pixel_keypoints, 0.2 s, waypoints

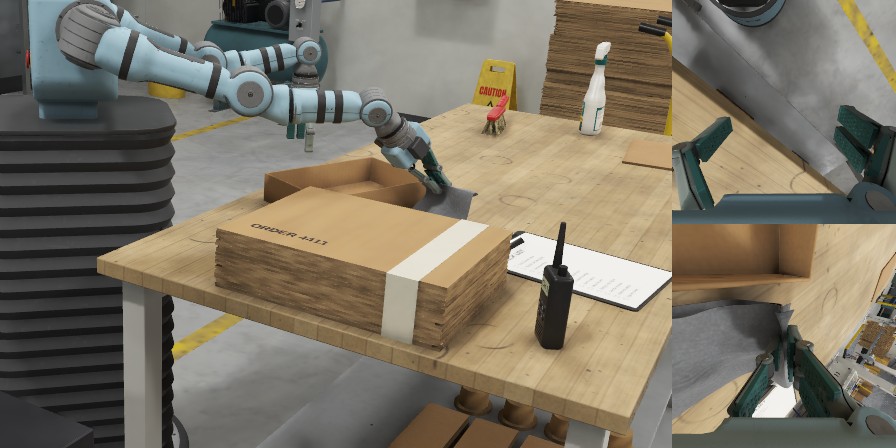R 207 -82 1836, 58 61 54, 58 -77 25, 6. L -84 -195 2221, -7 94 33, -28 -33 90, 120. Camera 588, 6 -94 -33

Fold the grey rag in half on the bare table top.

R568388504599448504604436503 L468310500
